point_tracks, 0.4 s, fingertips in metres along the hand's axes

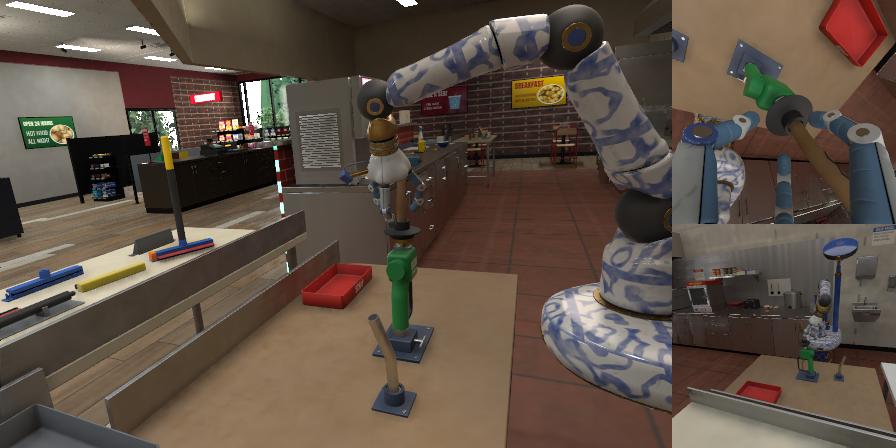R 132 -29 914, 23 80 55, 35 -59 73, 63, tips 0 -40 147, 34 20 146, -34 20 147. Base. Camera 527, -8 -97 -24
0: (386.4, 161.5, 0.848)
1: (390.4, 221.1, 0.884)
2: (399.6, 199.4, 0.944)
3 thumb: (0.000, -0.040, 0.147)
4 index: (0.034, 0.020, 0.146)
5 middle: (-0.034, 0.020, 0.147)
base: (0.000, 0.000, 0.000)

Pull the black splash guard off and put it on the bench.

0: (389.9, 164.0, 0.866)
1: (393.7, 221.5, 0.902)
2: (401.7, 203.1, 0.957)
3 thumb: (0.000, -0.035, 0.147)
4 index: (0.030, 0.018, 0.146)
5 middle: (-0.030, 0.018, 0.147)
